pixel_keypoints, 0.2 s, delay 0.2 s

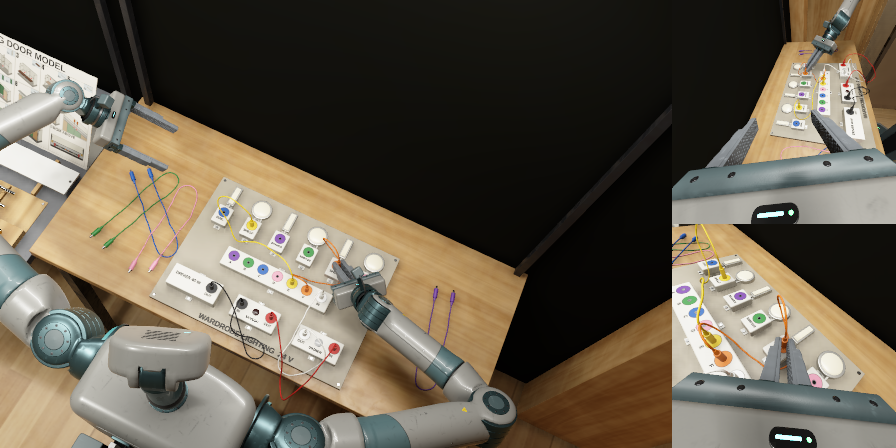R 10 113 1827, -33 -37 87, 93 -27 24, 11. L -411 -187 1671, 74 37 57, -12 90 -42, 99. Base. Camera 1751, 11 -42 -90

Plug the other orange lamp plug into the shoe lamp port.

R519594505500566506506563505 L286351500325416500337354500 B500500500
